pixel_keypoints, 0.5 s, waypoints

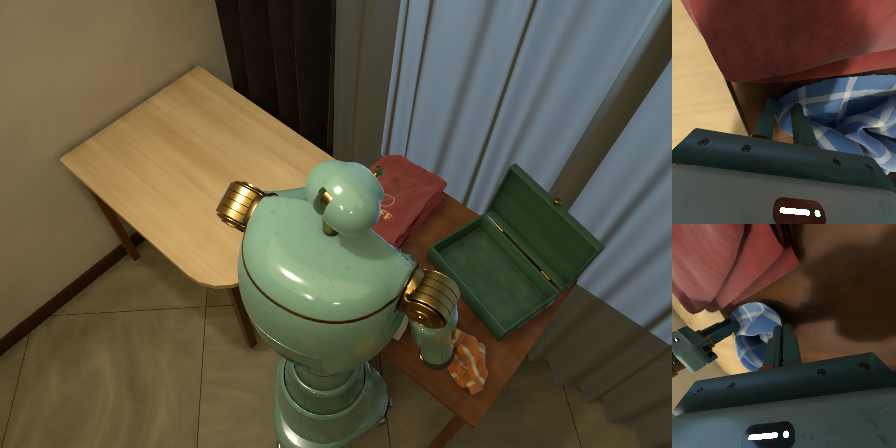R 107 129 1794, -37 0 93, 45 87 19, 2. L -27 12 1889, -2 54 84, 47 75 -47, 23. Base. Camera 1615, 2 -54 -84

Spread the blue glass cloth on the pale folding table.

R547560500530554501531559500 L493478500494512501491502498 B500500500
